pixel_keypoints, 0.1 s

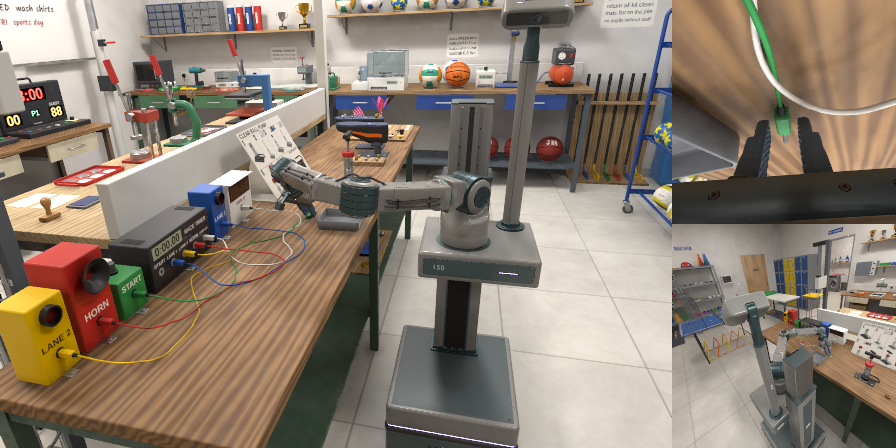R -95 -41 1637, 32 58 75, -85 -18 50, 25. Base. Camera 618, -4 -92 -39

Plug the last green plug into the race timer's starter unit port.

R460451501478484501468481501 B500500500
